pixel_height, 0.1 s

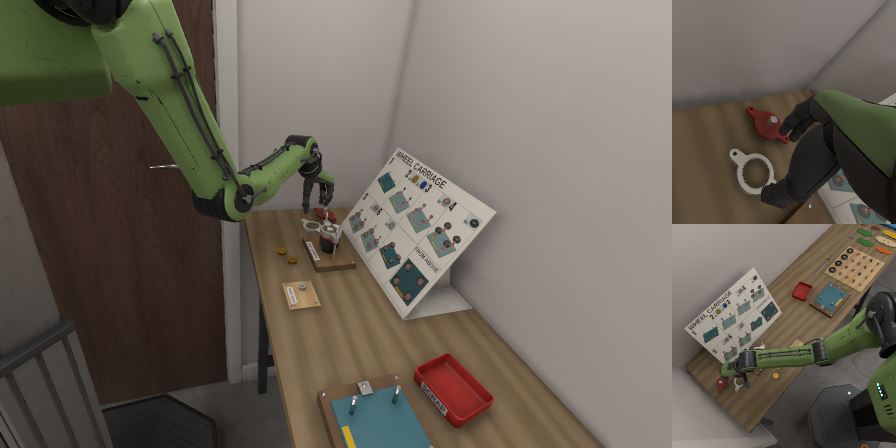R -7 452 942, 0 100 0, 58 0 81, 66, tips 15 6 124, 24 88 125, 6 88 125, -10 40 66. Base. Camera 533, 6 47 88, 99 -12 0

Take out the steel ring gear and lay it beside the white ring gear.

R318195120500508500501t500500500i500500500r500500499 B500500500
